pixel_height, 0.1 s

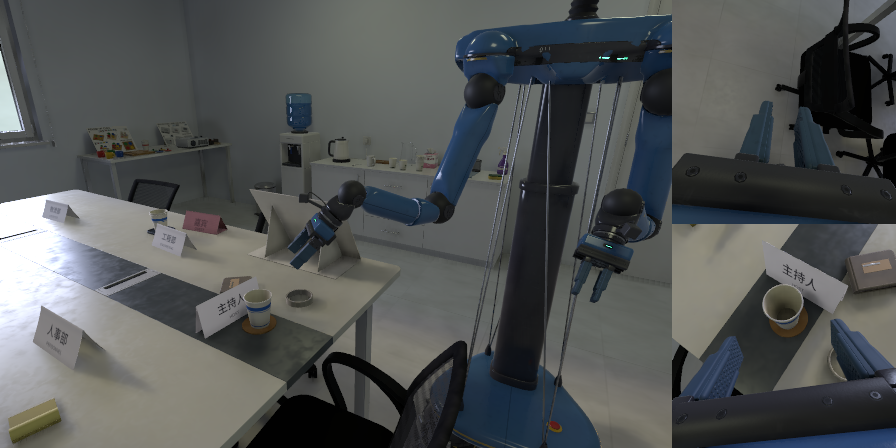R -111 409 932, -68 72 -12, -17 0 99, 94. L 543 409 725, -48 76 -43, -83 -22 52, 26. Base. Camera 614, 0 33 95, 100 0 0

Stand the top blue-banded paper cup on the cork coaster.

done
